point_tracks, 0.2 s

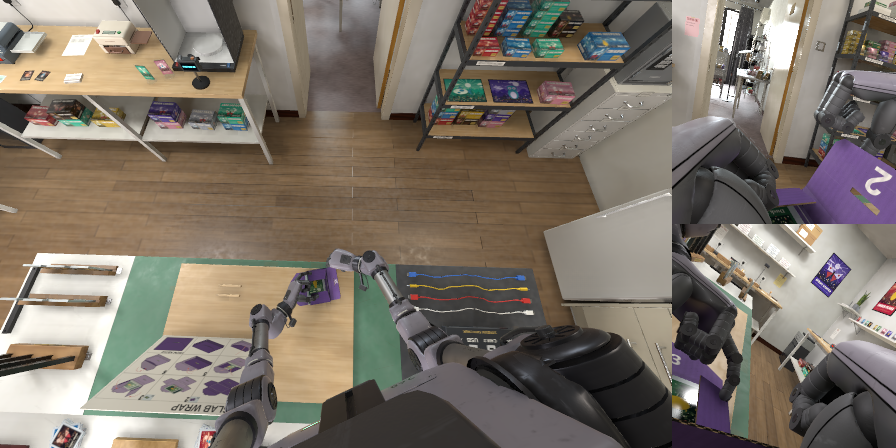R -26 171 945, -40 20 89, -88 -36 -32, 8, tips 16 18 108, 22 42 64, 5 40 64, -11 38 59, -27 36 54. L -88 262 940, 78 -1 63, 11 99 -11, 18, tips 17 -8 124, 22 -42 64, 5 -40 64, -16 -100 121, -27 -36 54. Base. Camera 1026, 0 -33 -94
0: (341.1, 262.4, 0.837)
1: (331.9, 264.6, 0.949)
2: (325.9, 262.6, 0.940)
3: (0.016, 0.018, 0.108)
4: (0.022, 0.042, 0.064)
5: (0.005, 0.040, 0.064)
6: (-0.011, 0.038, 0.059)
7: (-0.027, 0.036, 0.054)
10: (288.1, 291.4, 0.865)
11: (314.5, 290.1, 0.938)
12: (313.7, 281.0, 0.942)
13: (0.017, -0.008, 0.124)
14: (0.022, -0.042, 0.064)
15: (0.005, -0.040, 0.064)
16: (-0.016, -0.100, 0.121)
17: (-0.027, -0.036, 0.054)
base: (0.000, 0.000, 0.000)

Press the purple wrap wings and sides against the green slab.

0: (341.1, 262.4, 0.837)
1: (331.8, 264.6, 0.949)
2: (326.0, 262.6, 0.940)
3: (0.015, 0.018, 0.108)
5: (0.005, 0.040, 0.063)
6: (-0.011, 0.037, 0.059)
7: (-0.027, 0.036, 0.055)
10: (288.1, 291.4, 0.865)
11: (314.5, 290.1, 0.938)
12: (313.7, 280.9, 0.942)
13: (0.016, -0.008, 0.124)
14: (0.021, -0.042, 0.064)
16: (-0.017, -0.114, 0.117)
